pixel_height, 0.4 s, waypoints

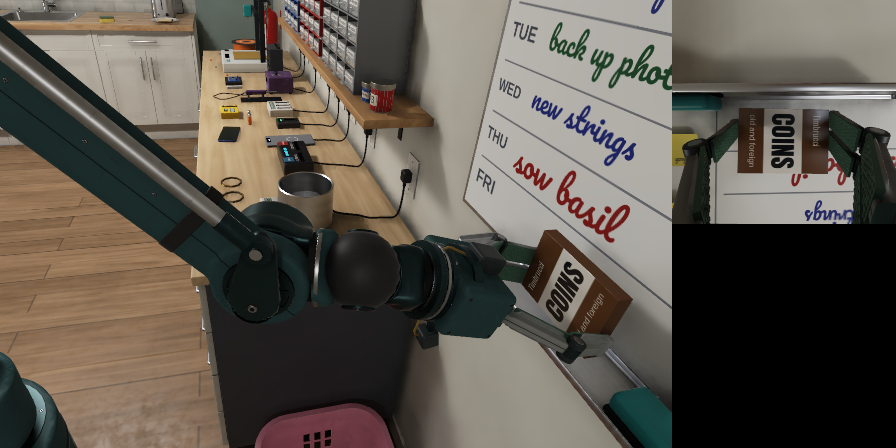R 318 388 439, 92 32 24, -24 -3 97, 139. Camera 676, 3 54 84, 100 -5 0

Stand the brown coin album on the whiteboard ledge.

R573303284498498496490
